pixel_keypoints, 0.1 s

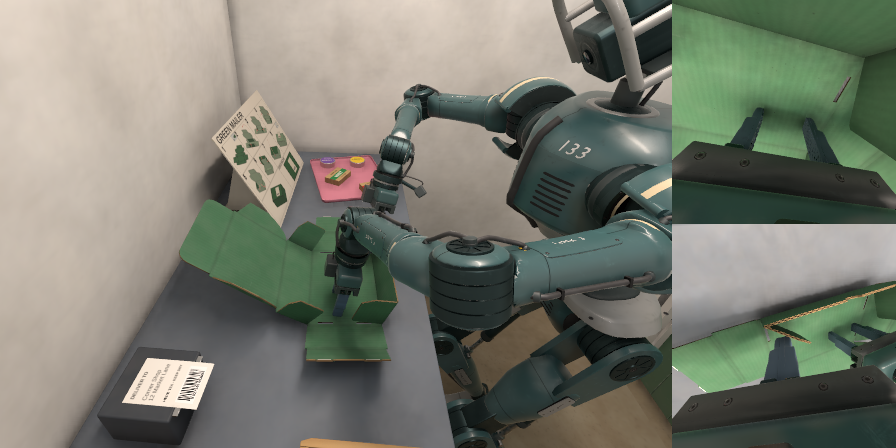R 85 23 897, -25 92 30, 9 33 -94, 0. L 4 165 798, -20 80 57, 2 58 -81, 55. Base. Camera 615, 2 -81 -58

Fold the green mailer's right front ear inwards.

R553455487537522486539526485 L513557507501635511500599503 B500500500
